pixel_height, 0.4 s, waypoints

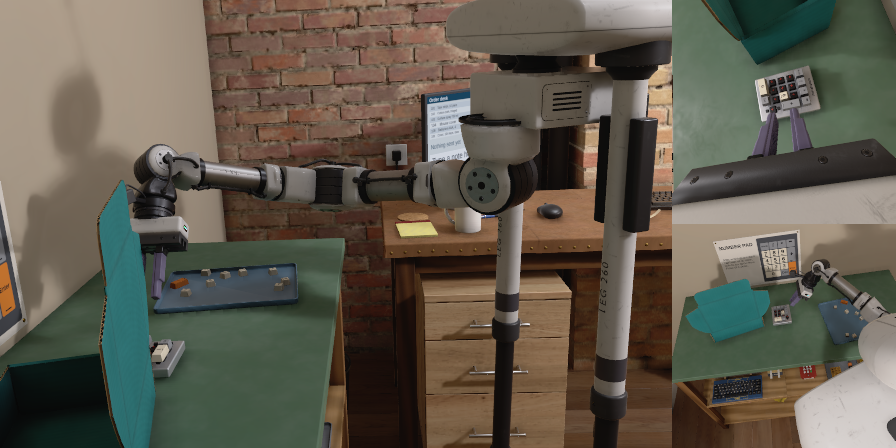R -325 377 995, -2 80 -59, -100 2 5, 18. Base. Camera 475, -1 27 96, 100 5 0

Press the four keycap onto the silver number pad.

R173257106507506499504 B500500500
